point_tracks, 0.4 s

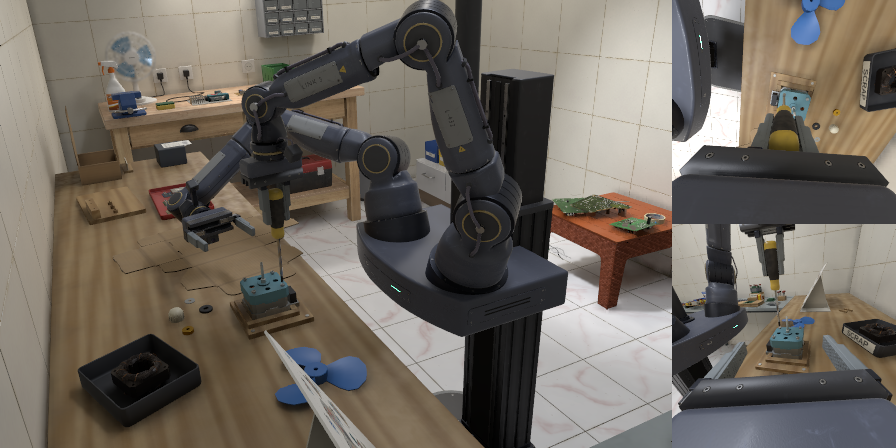R -246 32 1293, 63 33 -70, -78 27 -57, 110. L -118 -16 1122, 5 92 38, -86 24 -45, 29. Base. Camera 640, -5 -92 -38
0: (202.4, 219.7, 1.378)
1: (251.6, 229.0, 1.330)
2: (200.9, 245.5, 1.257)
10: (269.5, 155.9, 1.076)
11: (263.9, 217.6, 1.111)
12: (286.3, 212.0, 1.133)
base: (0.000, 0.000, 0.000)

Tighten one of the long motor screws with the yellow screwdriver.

0: (202.4, 219.7, 1.378)
1: (251.5, 229.0, 1.330)
2: (200.8, 245.5, 1.257)
10: (270.0, 160.1, 1.080)
11: (272.9, 220.4, 1.118)
12: (278.8, 216.9, 1.133)
